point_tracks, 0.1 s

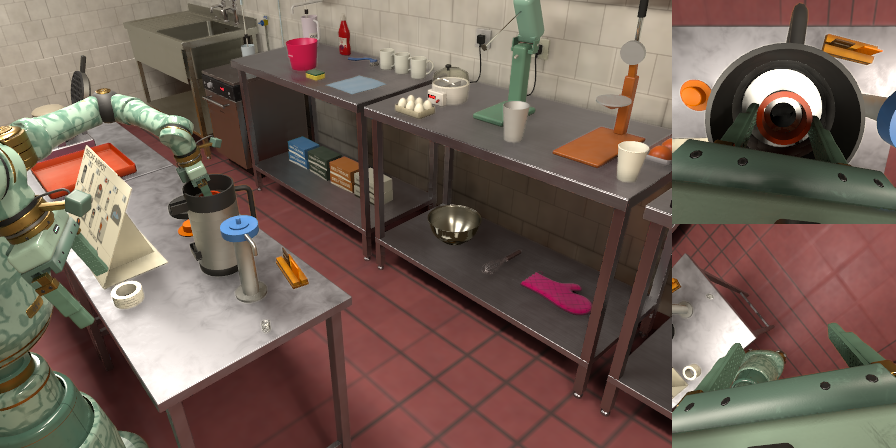R -353 96 785, 39 75 54, 19 51 -84, 110. L -354 -74 1519, 26 77 58, 41 45 -79, 64. Base. Camera 925, -6 -85 -52
0: (32.5, 228.3, 0.719)
1: (97.6, 264.0, 0.839)
2: (80.7, 319.9, 0.730)
10: (190.1, 160.4, 1.450)
11: (211.5, 202.9, 1.485)
12: (204.8, 190.4, 1.552)
base: (0.000, 0.000, 0.000)

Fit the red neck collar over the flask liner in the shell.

0: (32.6, 228.4, 0.719)
1: (97.7, 264.2, 0.839)
2: (80.8, 320.0, 0.730)
10: (190.4, 162.6, 1.453)
11: (211.2, 204.1, 1.493)
12: (205.4, 193.2, 1.551)
